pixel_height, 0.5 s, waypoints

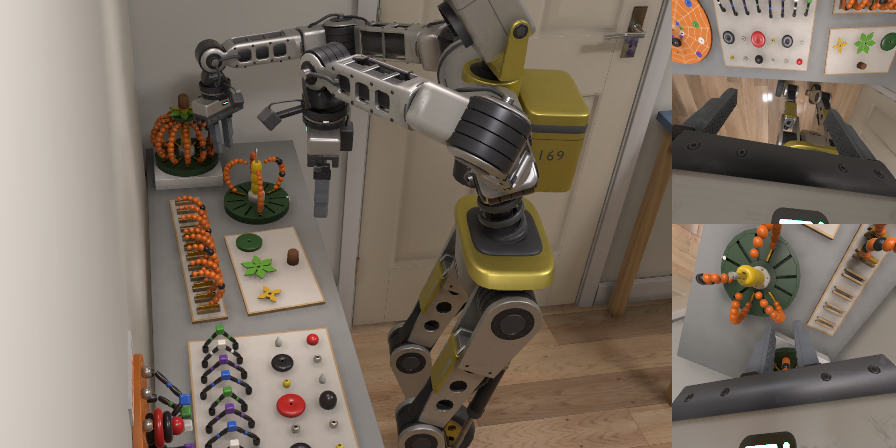R -204 1009 1637, 10 99 -9, -61 -1 -79, 23. L 13 752 1106, 0 100 0, -2 0 100, 110. Base. Camera 1160, 3 60 80, 100 -5 0

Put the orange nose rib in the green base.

R215155154501595497500 L319186408500500500500 B500500500
